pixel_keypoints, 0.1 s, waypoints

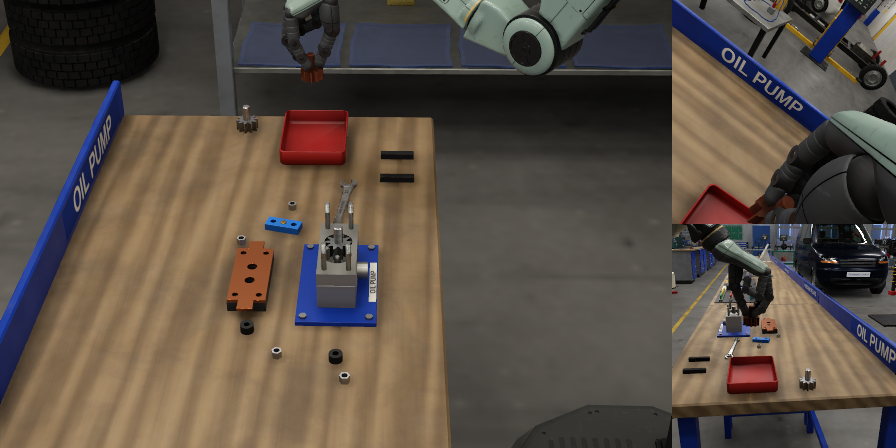R -41 -294 1983, 2 84 55, -100 -1 5, 2, tips 20 45 149, 31 66 150, 8 68 151, -13 52 68. Base. Camera 1859, -2 -83 -56

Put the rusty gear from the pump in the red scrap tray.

R474153505480247505471247505t500512496i498495498m500493497r500500500 B500500500
